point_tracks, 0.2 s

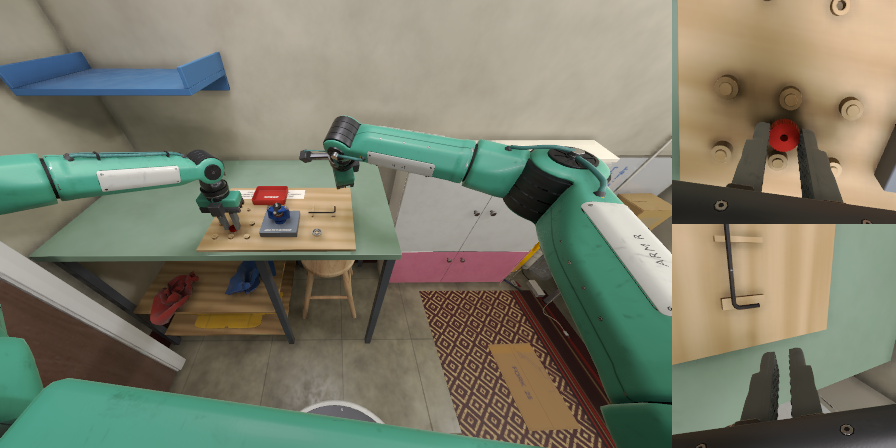R 15 -128 688, 0 27 96, -18 -95 27, 10. L -330 5 711, 0 72 70, 100 -1 0, 24. Camera 536, 0 -72 -70
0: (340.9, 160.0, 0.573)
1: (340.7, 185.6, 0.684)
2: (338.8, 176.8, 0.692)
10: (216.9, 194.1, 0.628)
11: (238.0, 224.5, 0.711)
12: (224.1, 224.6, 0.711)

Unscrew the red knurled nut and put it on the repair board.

0: (340.8, 160.0, 0.572)
1: (340.6, 185.6, 0.684)
2: (338.8, 176.8, 0.692)
10: (218.2, 196.2, 0.632)
11: (235.2, 226.2, 0.716)
12: (228.9, 226.2, 0.716)
